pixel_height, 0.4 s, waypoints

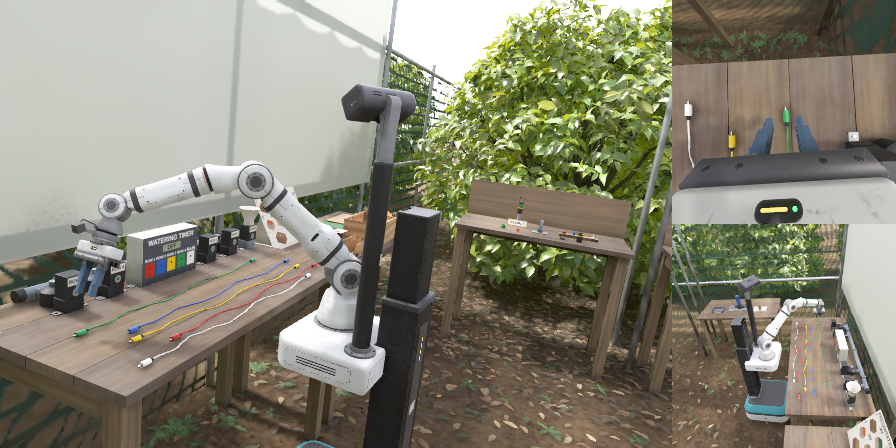R -589 499 1219, -15 91 -39, -93 0 36, 31. Base. Camera 620, 2 21 98, 99 -11 0

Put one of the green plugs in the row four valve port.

R081329013500503500500 B500500500
